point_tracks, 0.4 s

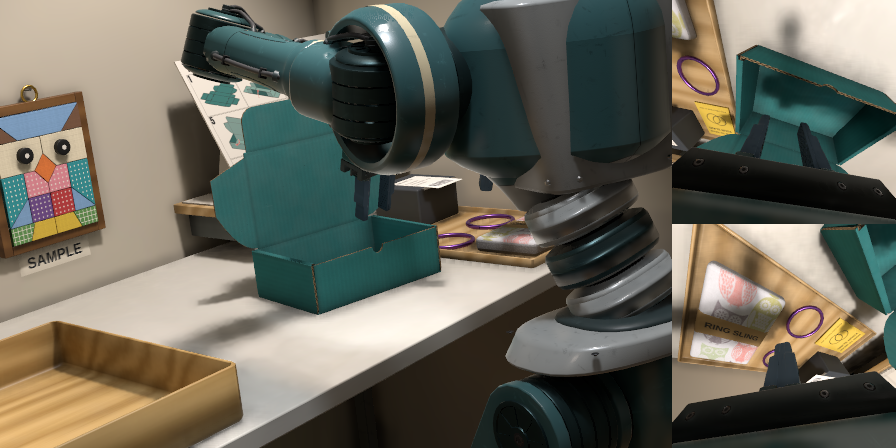R 251 -70 1795, -4 81 58, -100 -1 -5, 0. L 59 -27 1691, -5 86 51, -73 32 -61, 40. Base. Camera 1273, -12 -97 -23
0: (493.8, 118.7, 1.725)
1: (491.0, 181.2, 1.795)
2: (479.1, 181.1, 1.794)
10: (377.3, 137.2, 1.630)
11: (358.7, 211.8, 1.673)
12: (385.7, 199.9, 1.710)
base: (0.000, 0.000, 0.000)

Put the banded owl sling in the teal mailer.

0: (524.1, 112.3, 1.748)
1: (524.4, 174.6, 1.817)
2: (512.4, 173.2, 1.821)
10: (428.3, 126.1, 1.668)
11: (413.1, 200.1, 1.711)
12: (436.5, 186.6, 1.749)
